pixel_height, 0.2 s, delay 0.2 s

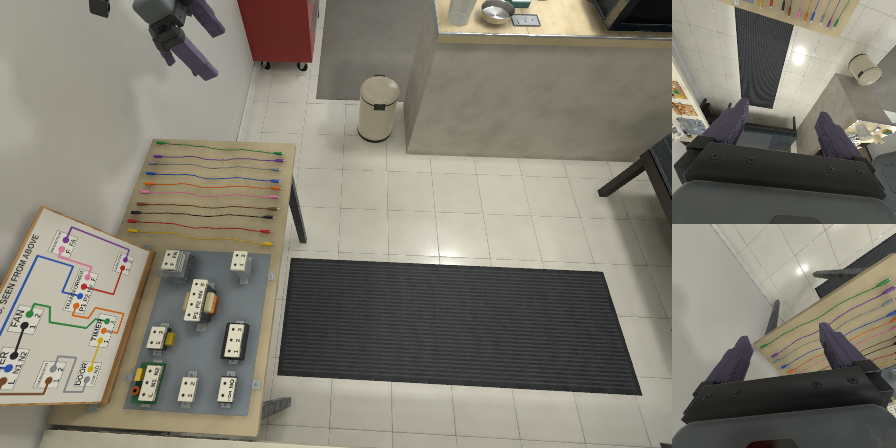R -499 719 921, 0 100 0, 89 0 -46, 94. L -219 373 519, 37 93 6, -2 -6 100, 94. Base. Camera 986, -1 90 44, 100 1 0

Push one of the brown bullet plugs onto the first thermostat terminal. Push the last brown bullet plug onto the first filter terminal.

R182065267500500500500 L210048613500500500500 B500500442
